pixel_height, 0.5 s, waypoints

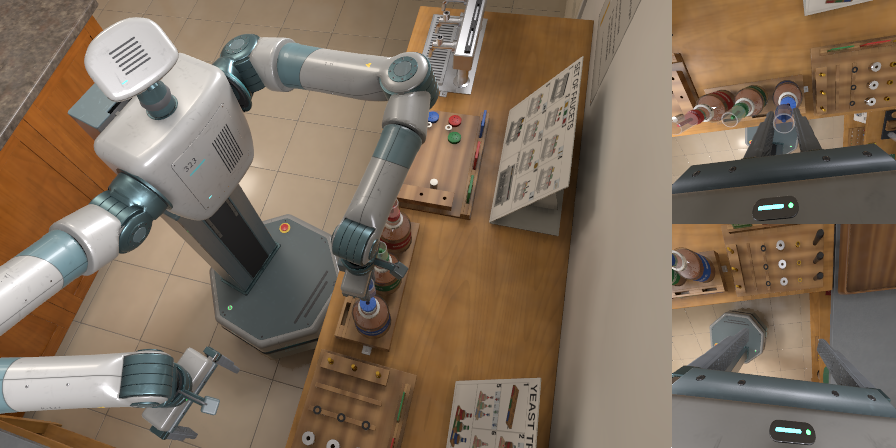R -384 962 122, 0 100 0, -52 0 -85, 128. L -82 1061 369, 0 100 1, -28 1 -96, 34. Base. Camera 1345, -13 89 45, 99 14 0

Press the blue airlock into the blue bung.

R210398383500500500500 L364294257499500500490 B500500500
